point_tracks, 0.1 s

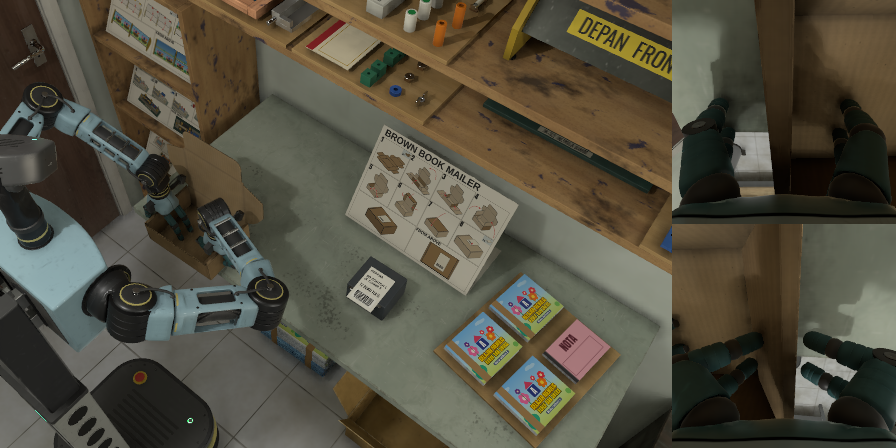R -308 87 1776, -5 50 86, 81 53 -26, 34, tips 19 -25 109, 19 25 110, -19 25 110, -19 -37 119. L -480 -8 1856, -2 58 81, 80 50 -33, 112, tips 18 67 131, 19 -66 131, -19 -66 131, -19 66 131. Base. Camera 1541, 4 -58 -82
0: (218.1, 233.6, 1.673)
1: (215.3, 249.6, 1.783)
2: (230.3, 260.2, 1.769)
3: (0.019, -0.025, 0.109)
4: (0.019, 0.025, 0.110)
5: (-0.019, 0.025, 0.110)
6: (-0.019, -0.037, 0.119)
10: (159.5, 194.1, 1.759)
11: (184.2, 231.6, 1.834)
12: (151.5, 208.8, 1.878)
13: (0.018, 0.067, 0.131)
14: (0.019, -0.066, 0.131)
15: (-0.019, -0.066, 0.131)
16: (-0.019, 0.066, 0.131)
base: (0.000, 0.000, 0.000)

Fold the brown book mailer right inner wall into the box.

0: (220.2, 235.3, 1.696)
1: (217.9, 254.9, 1.802)
2: (231.8, 264.5, 1.785)
3: (0.019, -0.023, 0.109)
4: (0.019, 0.023, 0.109)
5: (-0.019, 0.023, 0.110)
6: (-0.019, -0.032, 0.118)
10: (160.0, 195.3, 1.762)
11: (184.2, 232.7, 1.838)
12: (151.5, 209.5, 1.881)
15: (-0.019, -0.067, 0.131)
16: (-0.019, 0.064, 0.132)
